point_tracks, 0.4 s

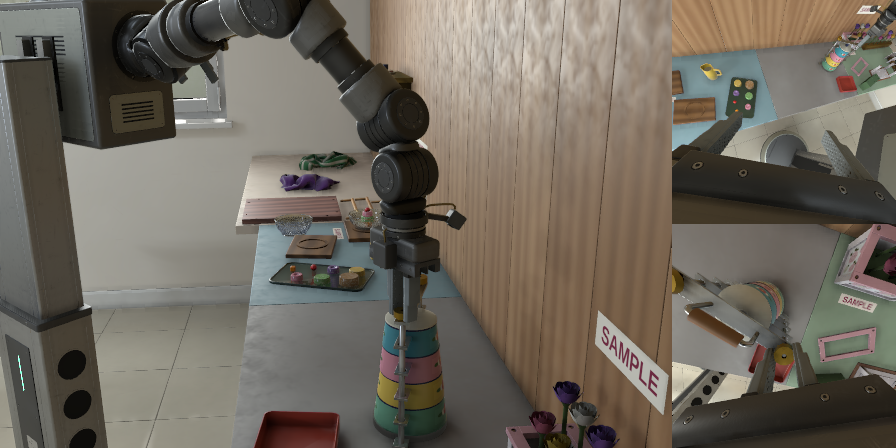R 101 129 1044, 2 96 28, 54 23 -81, 25. L -324 -344 1625, 54 83 -9, -43 18 -88, 110. Base. Camera 659, -2 -96 -28
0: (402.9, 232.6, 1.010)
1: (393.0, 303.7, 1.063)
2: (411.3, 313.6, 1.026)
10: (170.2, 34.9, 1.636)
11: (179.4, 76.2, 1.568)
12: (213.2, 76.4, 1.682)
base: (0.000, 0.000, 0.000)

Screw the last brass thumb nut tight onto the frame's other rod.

0: (402.5, 235.7, 1.013)
1: (403.6, 308.9, 1.056)
2: (399.7, 314.0, 1.038)
10: (170.5, 34.9, 1.635)
11: (179.7, 76.3, 1.567)
12: (213.5, 76.4, 1.681)
